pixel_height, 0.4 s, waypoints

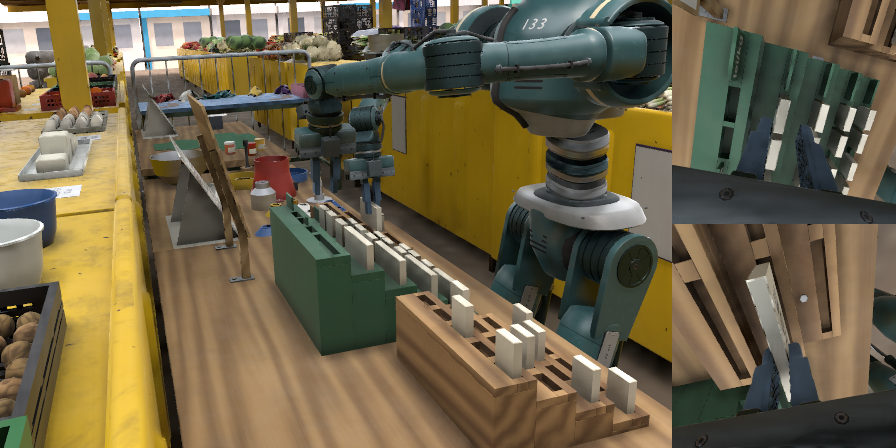R 69 406 1479, 5 99 -16, 96 0 29, 11. L -35 295 1250, -5 98 17, 95 0 30, 25. Base. Camera 516, -1 29 96, 100 5 0

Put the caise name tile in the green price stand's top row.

R367188170500500500489 L348189228500500500500 B500500500
